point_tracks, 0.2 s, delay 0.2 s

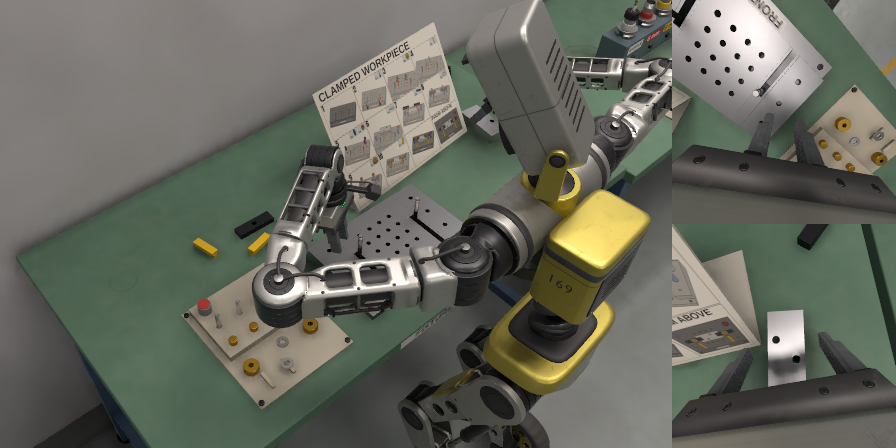R 393 -294 1809, -35 32 88, 72 -51 48, 93. L 7 34 1414, 14 71 69, -35 69 -64, 30. Base. Camera 1185, 1 -68 -74
0: (511.5, 88.1, 1.704)
1: (471.6, 120.2, 1.783)
2: (498.1, 101.8, 1.836)
10: (330.0, 196.3, 1.331)
11: (334.2, 248.1, 1.398)
12: (342.6, 231.0, 1.429)
base: (0.000, 0.000, 0.000)

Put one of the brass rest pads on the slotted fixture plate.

0: (511.4, 88.1, 1.704)
1: (471.6, 120.2, 1.783)
2: (498.1, 101.7, 1.836)
10: (299.5, 229.0, 1.303)
11: (301.3, 279.6, 1.373)
12: (306.0, 259.5, 1.408)
